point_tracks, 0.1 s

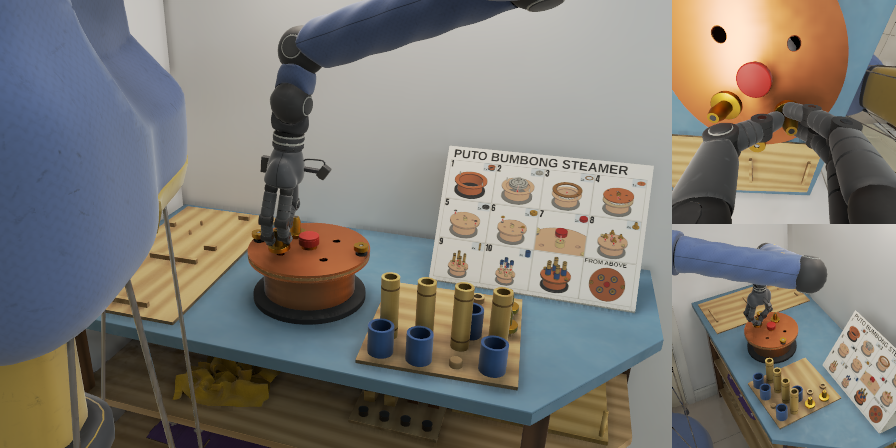R -109 19 1306, -10 92 39, -25 35 -90, 3, tips 0 -11 173, 15 8 173, -15 21 178. Base. Camera 696, 0 -92 -40
0: (284.7, 175.4, 1.259)
1: (282.2, 230.3, 1.316)
2: (278.5, 234.5, 1.296)
3: (0.000, -0.011, 0.173)
4: (0.015, 0.008, 0.173)
5: (-0.015, 0.021, 0.178)
base: (0.000, 0.000, 0.000)

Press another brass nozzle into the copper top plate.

0: (284.3, 176.2, 1.262)
1: (281.5, 231.2, 1.318)
2: (278.2, 234.9, 1.300)
3: (0.000, 0.008, 0.163)
4: (0.015, -0.001, 0.170)
5: (-0.015, -0.004, 0.168)
base: (0.000, 0.000, -0.001)
